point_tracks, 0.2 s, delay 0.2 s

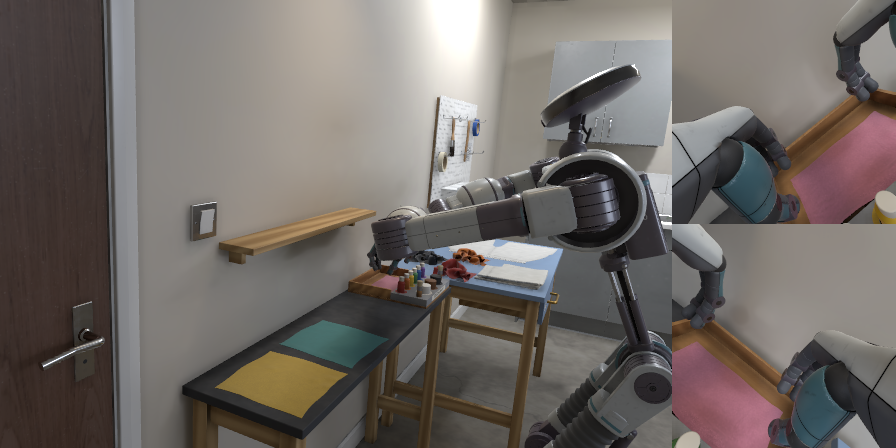R 268 139 2126, -19 96 23, -93 -24 26, 35, tips 21 30 153, 30 86 155, 6 86 154. L 185 168 1955, -17 95 27, 77 29 -56, 35, tips 21 -30 153, 30 -86 154, 6 -86 154. Base. Camera 1437, 6 -98 -19
0: (405.5, 228.9, 2.098)
1: (405.7, 258.1, 2.118)
2: (392.9, 254.6, 2.133)
3: (0.021, 0.030, 0.153)
4: (0.030, 0.086, 0.155)
5: (0.006, 0.086, 0.154)
10: (389.2, 237.5, 1.923)
11: (389.2, 269.4, 1.939)
12: (377.2, 264.5, 1.970)
13: (0.021, -0.030, 0.153)
14: (0.030, -0.086, 0.154)
15: (0.006, -0.086, 0.154)
base: (0.000, 0.000, 0.000)

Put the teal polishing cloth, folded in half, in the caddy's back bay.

0: (403.9, 226.6, 2.063)
1: (406.1, 256.9, 2.080)
2: (389.2, 252.3, 2.099)
3: (0.022, 0.022, 0.153)
4: (0.030, 0.093, 0.155)
5: (0.006, 0.094, 0.154)
10: (386.8, 235.4, 1.887)
11: (388.6, 268.7, 1.899)
12: (373.0, 262.2, 1.939)
13: (0.021, -0.022, 0.153)
14: (0.030, -0.094, 0.154)
15: (0.006, -0.094, 0.154)
